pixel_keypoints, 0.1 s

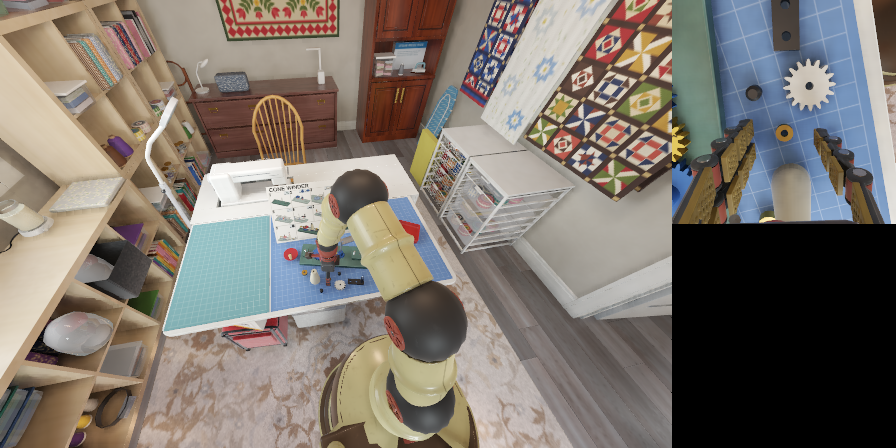R -32 239 1032, 0 64 77, -5 77 -64, 62. Camera 988, 0 -64 -77

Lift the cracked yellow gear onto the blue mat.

R492542492494552493491576493
